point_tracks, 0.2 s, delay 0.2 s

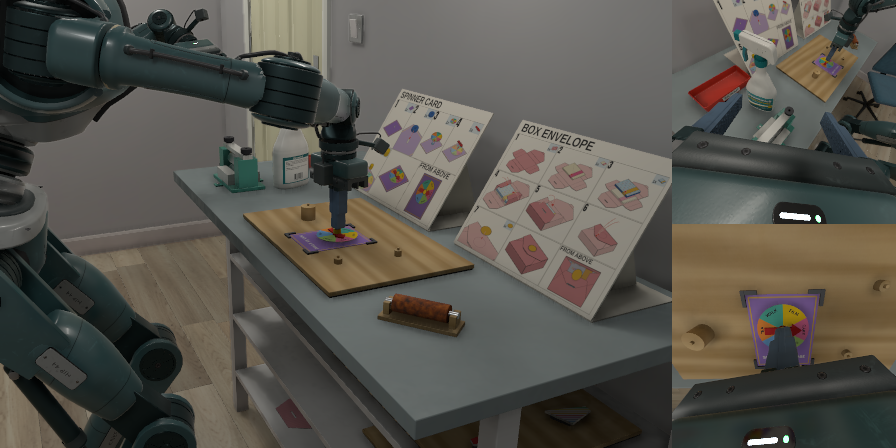R 4 -5 1256, 0 95 32, 61 26 -75, 0. L -258 -328 1572, 71 66 -24, -54 30 -78, 110. Base. Camera 456, 1 -94 -33
0: (337.6, 156.0, 1.217)
1: (333.9, 219.0, 1.263)
2: (340.7, 221.8, 1.248)
10: (187.0, 47.8, 1.600)
11: (202.1, 83.4, 1.521)
12: (240.4, 75.3, 1.623)
base: (0.000, 0.000, 0.000)

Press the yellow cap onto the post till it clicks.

0: (337.7, 156.8, 1.217)
1: (331.7, 218.7, 1.269)
2: (343.5, 223.6, 1.243)
10: (187.4, 47.8, 1.601)
11: (202.5, 83.4, 1.521)
12: (240.7, 75.4, 1.623)
